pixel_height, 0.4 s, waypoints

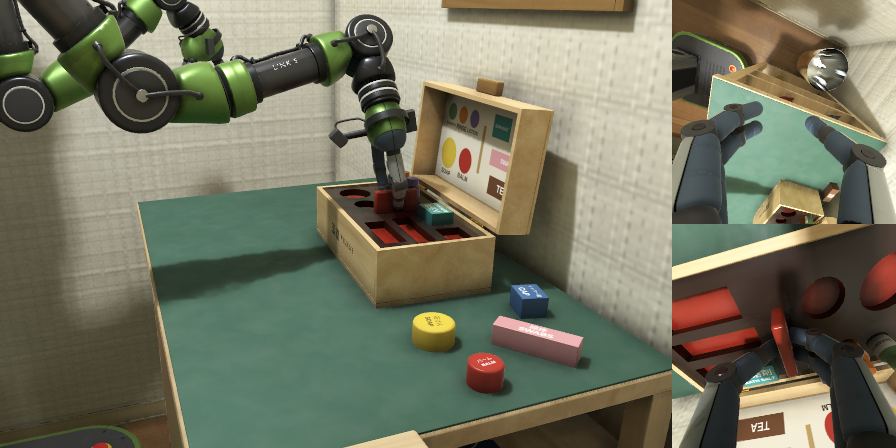R 94 292 924, 18 98 8, -16 -6 99, 6, tips 0 -10 144, 12 11 145, -12 14 146. L -278 206 1339, 1 100 0, 80 0 60, 45, tips 0 32 145, 12 -31 146, -12 -31 146. Base. Camera 397, 0 34 94, 100 0 0

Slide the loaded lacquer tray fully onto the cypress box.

R396197106500501500504t500498500i500503500m500503500 L206101192500500500499t500500500i500500500m500500500 B500500500
